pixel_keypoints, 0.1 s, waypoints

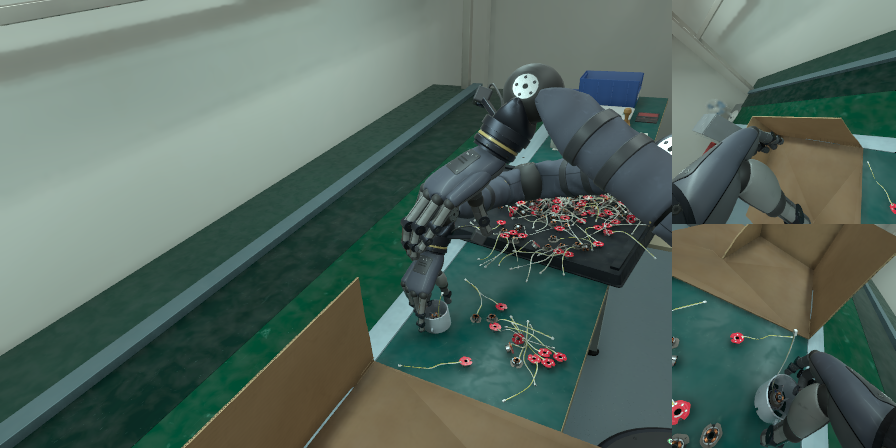R 213 192 1118, 28 82 50, -69 54 -49, 57, tips 15 -2 125, 15 95 126, 6 44 74, -10 40 66, -21 39 59. L 161 18 740, 10 87 48, 97 -18 13, 96, tips 15 12 123, 21 -106 124, 4 -106 125, -13 -107 122, -28 -104 102. Camera 765, -9 -87 -48

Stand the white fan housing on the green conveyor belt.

R587567499605617497588644503t500510500i500489499m500500500r500500500l500500500 L611402500
